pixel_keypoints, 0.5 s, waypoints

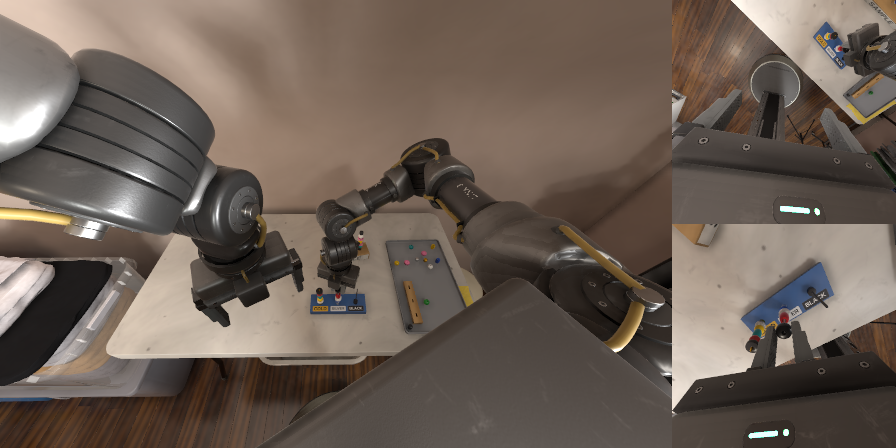R 7 200 709, 0 68 73, 94 25 -23, 21. L -117 122 365, 0 68 73, 88 -35 32, 110. Base. Camera 780, 0 -68 -73

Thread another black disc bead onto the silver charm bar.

R502571531498599524504602531 L404547500 B500500500
